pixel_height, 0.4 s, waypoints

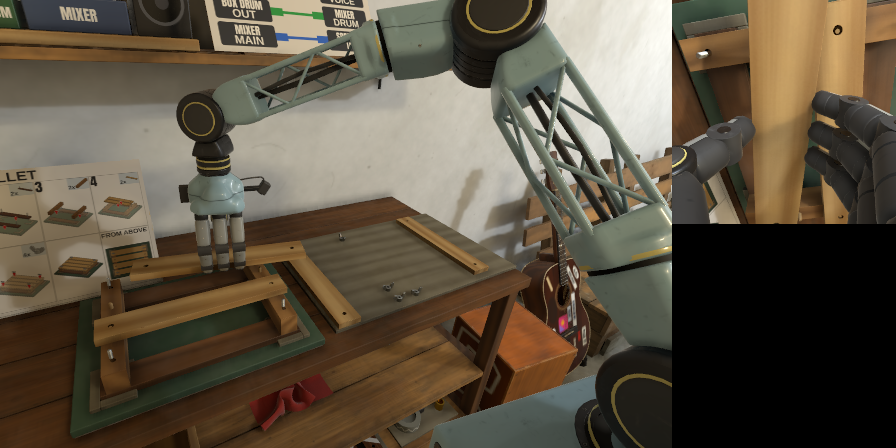R -211 403 643, 1 100 -1, 31 -1 -95, 49, tips 0 -39 175, 30 33 178, 0 33 178, -30 33 178. Base. Camera 546, 3 45 89, 100 -6 0

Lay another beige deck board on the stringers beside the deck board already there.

R190266126500478500485t500532490i500482495m500484496r500484496 B500500500
